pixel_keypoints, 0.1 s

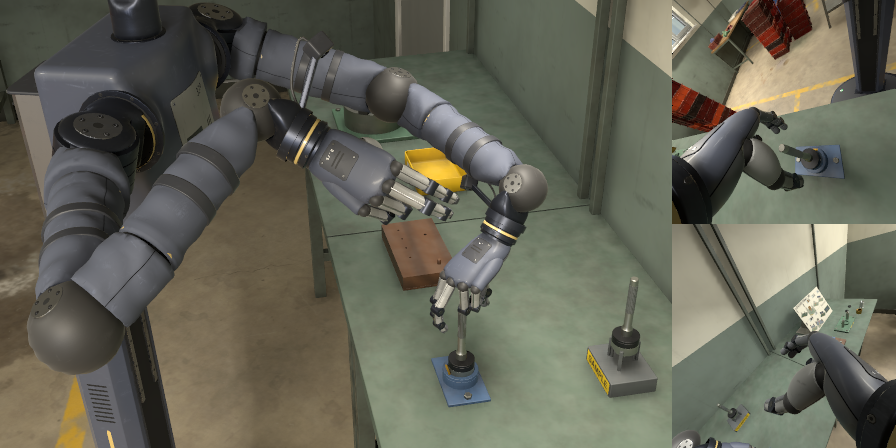R 105 -42 1041, 75 29 59, 46 42 -78, 76, tips 15 0 124, 23 90 125, 6 94 125, -10 40 67, -21 39 60. L 203 139 1417, 5 84 53, 82 -34 46, 78, tips 15 0 124, 24 -92 126, 6 -94 125, -10 -40 66, -22 -39 60. Base. Camera 1023, -5 -85 -53

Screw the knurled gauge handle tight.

R512392501571427493604463510t500512500i501488500m500488500r500500500l500500500 L625534501633607505614647497t500488500i500509500m500512500r500500500l500500500 B500500500
